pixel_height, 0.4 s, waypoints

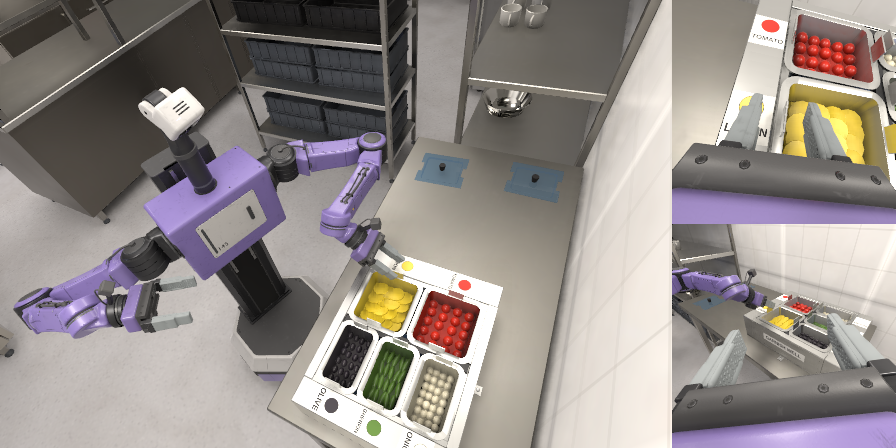R -431 692 395, 97 16 20, 23 -19 -96, 94. L 30 903 568, 71 60 -37, -45 -1 -89, 48. Base. Camera 1072, -12 77 63, 99 15 0

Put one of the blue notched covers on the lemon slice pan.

R187298380 L405235191500469500500 B500500500
